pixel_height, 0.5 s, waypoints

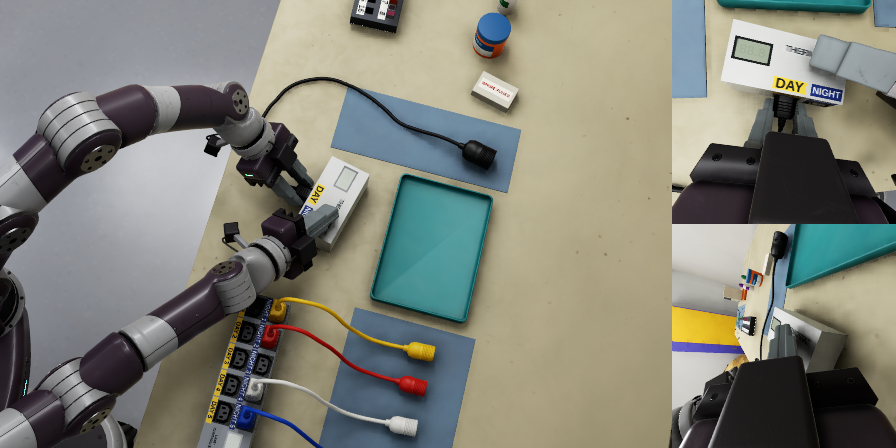R 88 1650 691, 66 32 68, 20 80 -57, 0. L 42 1684 746, 54 80 -26, -44 0 -90, 29. Camera 1712, 6 92 38, 100 -6 0

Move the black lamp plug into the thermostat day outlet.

R325218047496499503500 L298189029500500500515
